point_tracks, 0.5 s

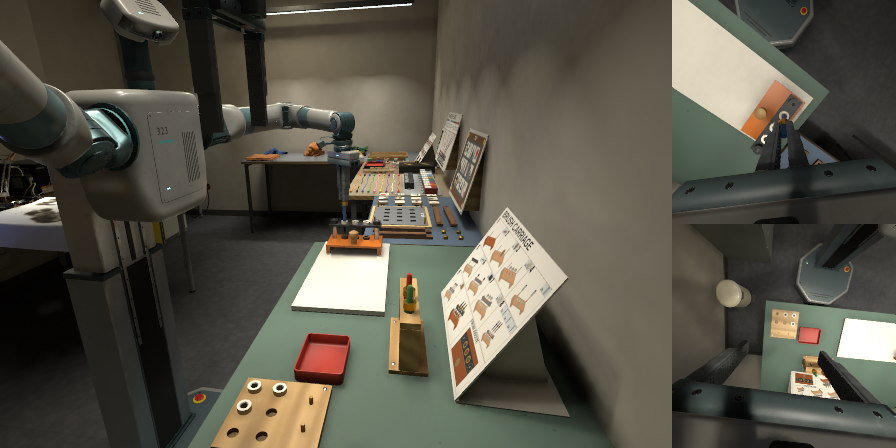R -131 -140 505, 2 95 30, 20 -30 93, 128. L 29 -97 1347, 3 95 30, -58 -23 78, 11. Base. Camera 528, -3 -95 -30
0: (228.2, 19.9, 0.468)
1: (209.6, 121.7, 0.436)
2: (259.4, 117.1, 0.574)
10: (342.2, 162.7, 1.310)
11: (340.5, 195.3, 1.359)
12: (345.6, 196.8, 1.335)
base: (0.000, 0.000, 0.000)

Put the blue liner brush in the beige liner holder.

0: (228.1, 19.9, 0.468)
1: (209.6, 121.9, 0.435)
2: (259.4, 117.1, 0.573)
10: (345.5, 136.1, 1.237)
11: (344.3, 171.8, 1.281)
12: (347.8, 172.5, 1.266)
